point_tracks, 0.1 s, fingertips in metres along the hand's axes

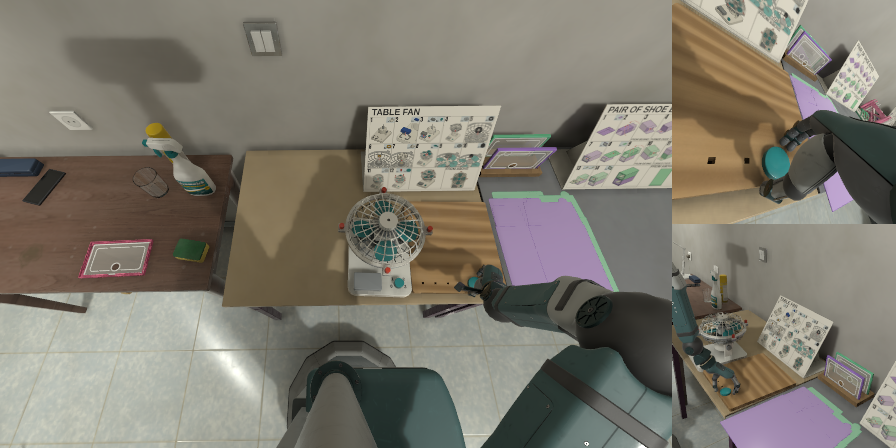R 442 187 854, 2 43 90, 60 -72 34, 60, tips 15 10 124, 21 84 126, 4 84 125. Base. Head 90 65. Camera 884, 0 -42 -91
0: (495.2, 272.0, 0.746)
1: (470.0, 292.6, 0.841)
2: (480.8, 272.5, 0.868)
3 thumb: (0.015, 0.010, 0.124)
4 index: (0.021, 0.084, 0.126)
5 middle: (0.004, 0.084, 0.125)
base: (0.000, 0.000, 0.000)
head: (1.570, 1.134)

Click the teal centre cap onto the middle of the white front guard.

0: (495.1, 271.9, 0.747)
1: (470.0, 292.3, 0.842)
2: (480.6, 272.4, 0.868)
3 thumb: (0.015, 0.012, 0.124)
4 index: (0.022, 0.082, 0.126)
5 middle: (0.004, 0.082, 0.125)
